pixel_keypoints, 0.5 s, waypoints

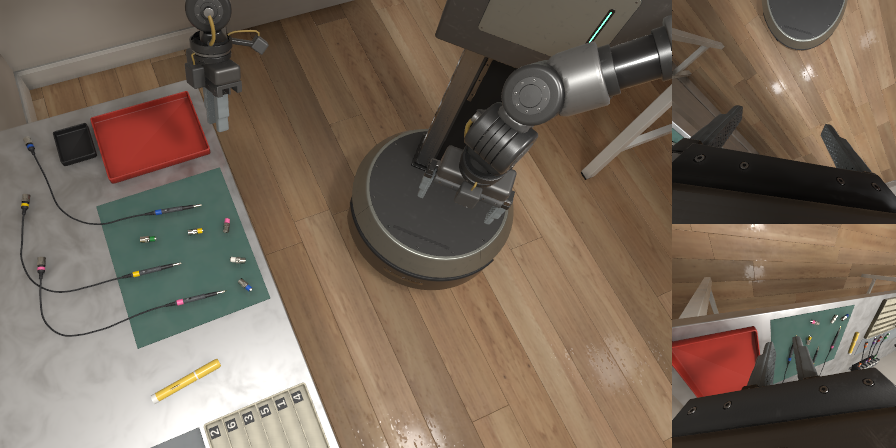R -216 -189 1011, -6 78 63, 61 52 -59, 25. L 205 -36 941, -9 39 92, 92 38 -7, 110. Camera 996, 9 -39 -92

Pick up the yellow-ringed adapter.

R352448461360476494365508504 L642417500655489500583446500
